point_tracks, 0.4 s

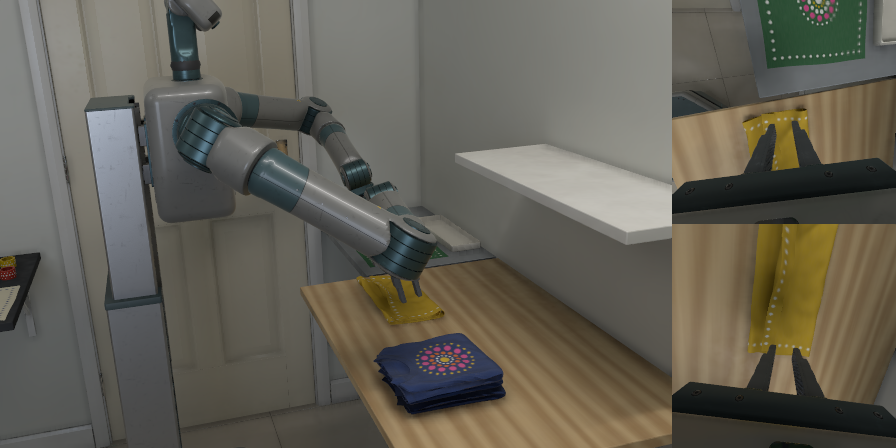R 182 172 1746, 29 89 36, 92 -36 15, 30. L 128 98 1983, 29 89 35, 92 -36 15, 30. Base. Camera 764, -5 -95 -30
0: (396.4, 250.2, 1.704)
1: (399.7, 296.8, 1.743)
2: (418.3, 289.2, 1.750)
10: (369.2, 219.8, 1.941)
11: (389.2, 254.9, 1.987)
12: (372.8, 261.5, 1.979)
base: (0.000, 0.000, 0.000)

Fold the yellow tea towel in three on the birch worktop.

0: (411.3, 245.7, 1.719)
1: (409.6, 292.5, 1.754)
2: (424.8, 288.4, 1.762)
10: (382.5, 217.5, 1.943)
11: (395.0, 256.1, 1.985)
12: (381.6, 259.5, 1.977)
